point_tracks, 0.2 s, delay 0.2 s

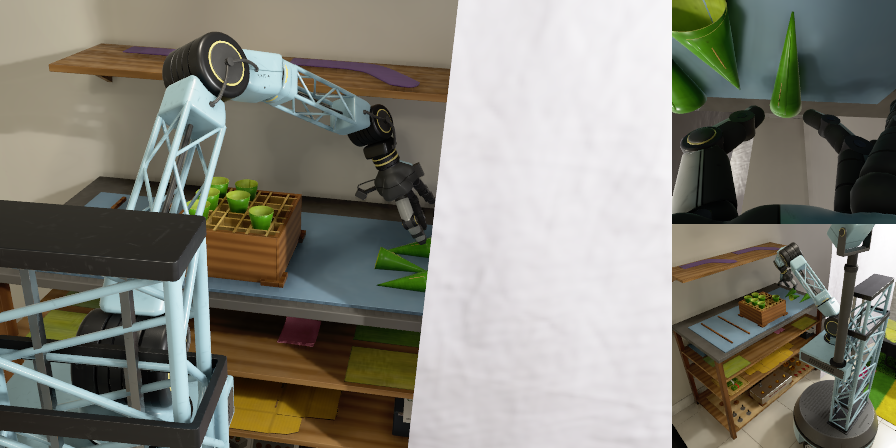R 200 10 1621, 45 83 32, 15 -42 89, 49, tips 0 -37 176, 30 125 157, 0 35 178, -30 123 158. Base. Camera 781, 4 -90 -43
0: (397.9, 184.1, 1.583)
1: (418.5, 233.4, 1.590)
2: (419.7, 221.0, 1.652)
3: (0.000, -0.037, 0.176)
4: (0.030, 0.125, 0.157)
5: (0.000, 0.035, 0.178)
6: (-0.030, 0.123, 0.158)
base: (0.000, 0.000, 0.000)

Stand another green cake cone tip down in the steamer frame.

0: (395.7, 198.4, 1.603)
1: (416.0, 247.0, 1.610)
2: (417.3, 234.3, 1.672)
6: (-0.030, 0.125, 0.157)
